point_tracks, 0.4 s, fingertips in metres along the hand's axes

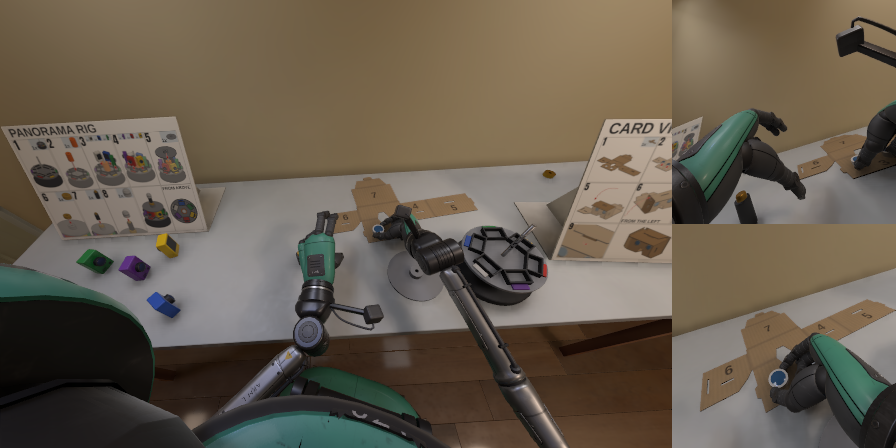R 124 13 617, -57 17 80, 54 -66 53, 18, tips 15 23 124, 15 66 126, 7 45 63, -10 43 56, -22 42 51. L 0 30 520, 23 -27 93, 21 95 22, 85, tips 15 6 124, 23 -93 125, 6 -95 125, -10 -40 66, -21 -39 59. Base. Camera 508, -4 -63 -78
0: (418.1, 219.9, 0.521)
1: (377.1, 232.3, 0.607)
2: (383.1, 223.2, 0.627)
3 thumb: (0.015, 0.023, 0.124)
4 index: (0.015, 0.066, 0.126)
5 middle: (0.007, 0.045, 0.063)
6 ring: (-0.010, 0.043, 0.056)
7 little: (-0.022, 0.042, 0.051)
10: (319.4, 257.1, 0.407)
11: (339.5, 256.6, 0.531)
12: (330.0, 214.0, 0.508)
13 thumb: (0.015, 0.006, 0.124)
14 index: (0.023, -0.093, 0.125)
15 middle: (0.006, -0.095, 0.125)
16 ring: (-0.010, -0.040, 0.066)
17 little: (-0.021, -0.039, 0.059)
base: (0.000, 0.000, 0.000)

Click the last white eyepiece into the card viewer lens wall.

0: (415.1, 206.9, 0.499)
1: (378.1, 227.3, 0.591)
2: (385.5, 215.7, 0.613)
3 thumb: (0.015, 0.017, 0.125)
4 index: (0.015, 0.073, 0.126)
5 middle: (0.007, 0.045, 0.065)
6 ring: (-0.010, 0.042, 0.057)
7 little: (-0.022, 0.041, 0.052)
10: (319.4, 257.0, 0.407)
11: (338.2, 250.7, 0.528)
12: (331.4, 220.1, 0.511)
13 thumb: (0.015, -0.006, 0.124)
14 index: (0.023, -0.075, 0.125)
15 middle: (0.006, -0.075, 0.125)
16 ring: (-0.010, -0.040, 0.065)
